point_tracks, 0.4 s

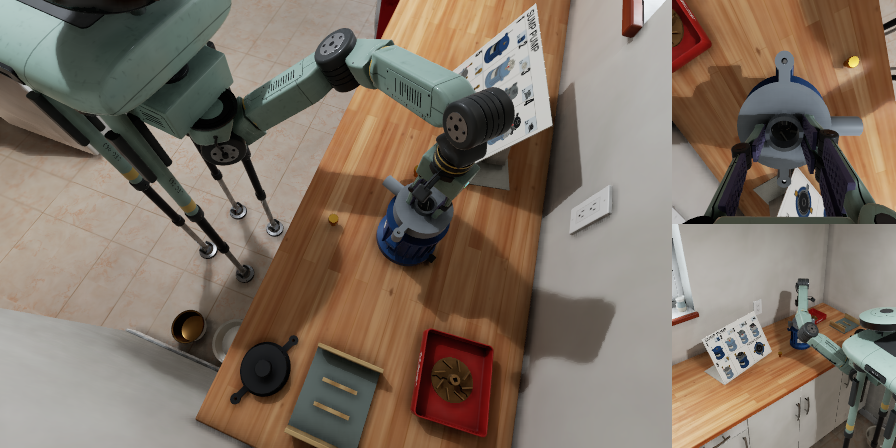R 189 -45 669, -2 41 91, -71 -65 27, 44. Base. Camera 798, 2 -41 -91
0: (445.5, 168.9, 0.559)
1: (438.4, 211.3, 0.660)
2: (414.1, 191.6, 0.678)
base: (0.000, 0.000, 0.000)

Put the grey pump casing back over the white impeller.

0: (443.8, 171.7, 0.567)
1: (435.3, 211.8, 0.669)
2: (414.7, 194.9, 0.685)
